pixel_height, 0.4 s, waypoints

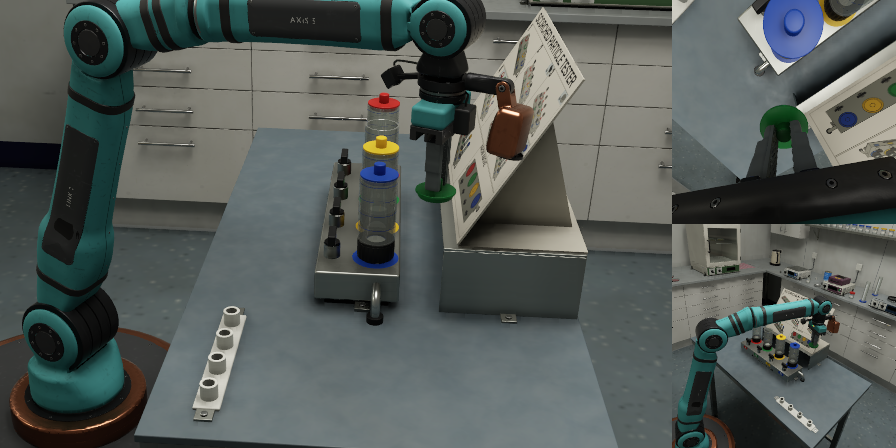R 153 526 1224, 0 100 0, 44 0 90, 16. Base. Camera 753, 1 44 90, 100 -2 0

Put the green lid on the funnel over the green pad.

R406114265501500500484 B500500500
